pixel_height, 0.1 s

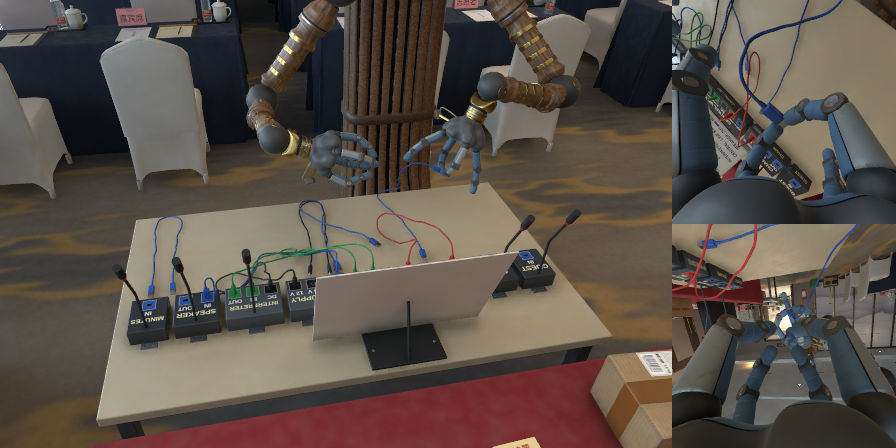R 96 745 1288, 94 33 8, 20 -74 64, 38, tips 0 -29 179, 28 0 178, 0 29 179, -29 0 179. L 316 794 1322, -45 86 -24, -6 24 97, 8, tips 0 13 163, 115 0 177, 1 -15 163, -116 0 177. Base. Camera 965, 0 60 80, 100 0 0

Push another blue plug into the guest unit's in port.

R383162216502500487500t500500500i500500500m500500500r500500500 L438170175505487510492t500483485i500500500m500526478r500500500 B500500500
